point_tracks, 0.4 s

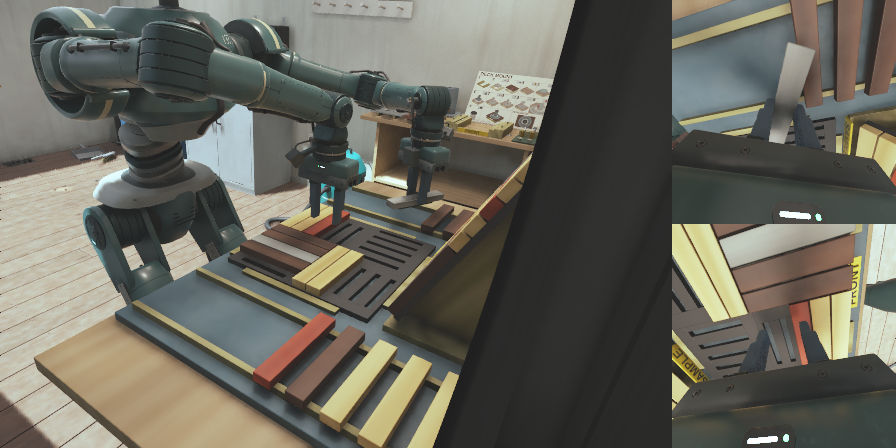R -20 -19 853, -6 90 43, -84 -28 47, 42. L 183 -64 956, -7 90 43, 52 40 -76, 27. Base. Camera 436, 6 -90 -43
0: (328.2, 156.1, 0.801)
1: (337.8, 217.7, 0.839)
2: (312.6, 209.4, 0.868)
10: (424.1, 142.7, 0.904)
11: (422.4, 198.3, 0.938)
12: (408.8, 191.0, 0.974)
base: (0.000, 0.000, 0.000)

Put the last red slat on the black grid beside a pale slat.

0: (322.0, 171.2, 0.710)
1: (333.0, 239.7, 0.747)
2: (305.0, 229.5, 0.776)
10: (416.8, 146.6, 0.865)
11: (412.1, 204.1, 0.900)
12: (405.4, 197.1, 0.934)
